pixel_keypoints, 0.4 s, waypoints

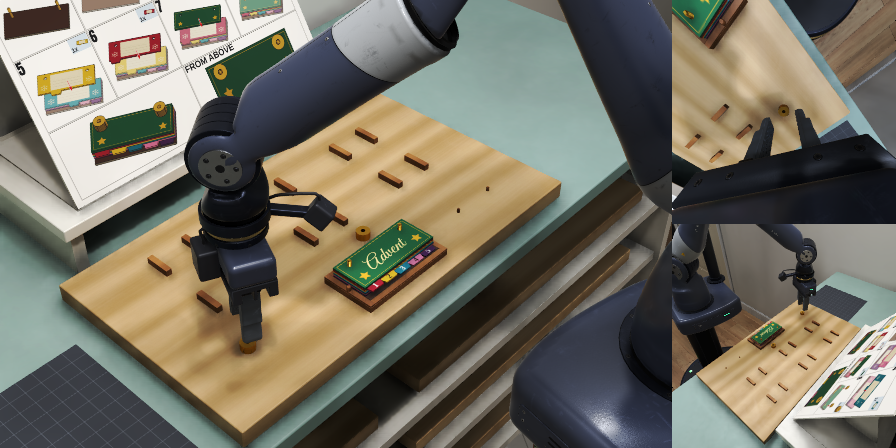R -96 98 1085, 1 76 64, 35 60 -72, 34. Camera 843, -2 -77 -64

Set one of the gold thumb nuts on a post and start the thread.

R403547521405648518419695522
